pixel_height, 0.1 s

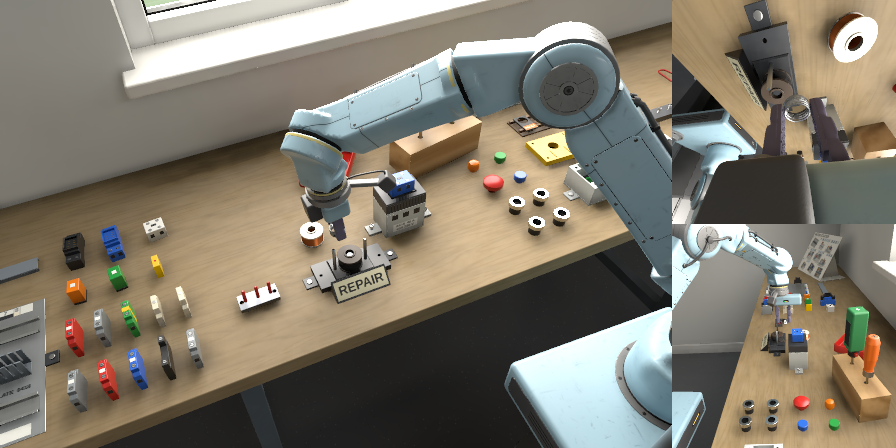R -32 633 604, 12 99 4, -38 0 92, 26. Base. Camera 727, -4 71 70, 100 6 0

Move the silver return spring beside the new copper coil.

R319222085504500490496 B500500500
